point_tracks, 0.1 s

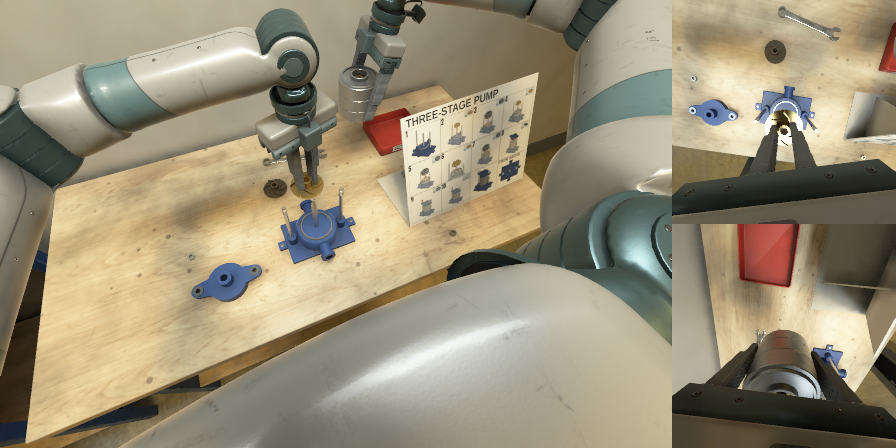R 61 -309 700, -22 57 79, 38 80 -46, 95. L -63 -94 577, 0 49 87, 77 -56 32, 22. Base. Head -28 60. Camera 689, 0 -50 -87
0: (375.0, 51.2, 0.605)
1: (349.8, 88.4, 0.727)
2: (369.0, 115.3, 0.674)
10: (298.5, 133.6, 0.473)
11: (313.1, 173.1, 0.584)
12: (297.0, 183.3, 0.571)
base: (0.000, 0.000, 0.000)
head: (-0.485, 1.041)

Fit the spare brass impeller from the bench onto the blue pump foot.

0: (375.7, 48.7, 0.601)
1: (350.7, 87.6, 0.720)
2: (368.3, 112.2, 0.671)
10: (305.3, 146.9, 0.489)
11: (314.2, 185.5, 0.597)
12: (306.9, 190.4, 0.590)
head: (-0.484, 1.041)
